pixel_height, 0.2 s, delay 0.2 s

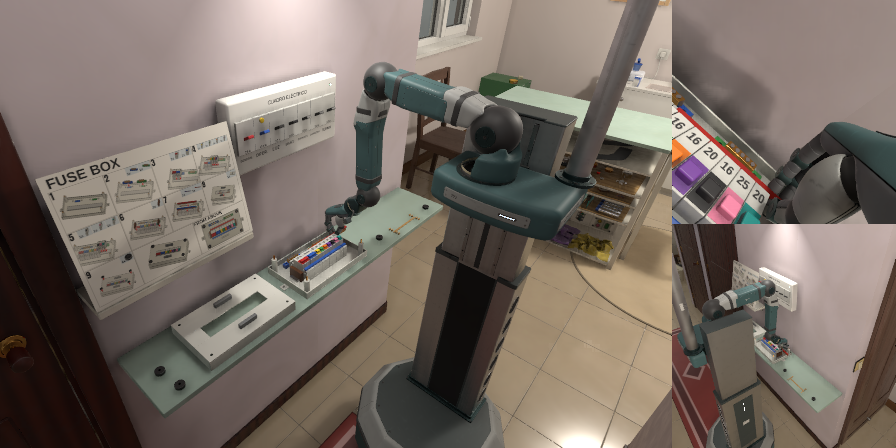R 14 873 1247, -5 100 5, -75 -8 66, 5, tips 15 35 124, 21 55 125, 4 55 125. Base. Camera 936, 1 56 83, 100 -3 0

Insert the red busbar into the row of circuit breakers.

R333231062500500500502t500498500i500502500m500502500 B500500500
